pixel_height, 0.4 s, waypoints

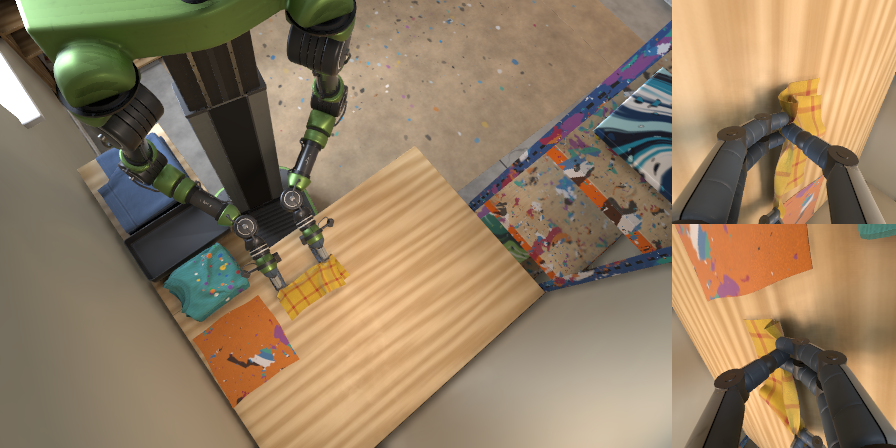R -87 1356 204, 33 81 -47, -38 58 73, 0, tips 0 -2 143, 12 0 145, -12 -1 146. L 53 1356 299, 33 81 -48, 46 -58 -67, 0, tips 0 7 144, 12 -4 146, -12 -5 146. Base. Camera 1399, 7 95 30, 100 -7 0

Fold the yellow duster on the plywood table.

R275278029494500495500t500521487i500484490m500482490 L317251029494500496501t500477486i500519490m500520490 B500500500
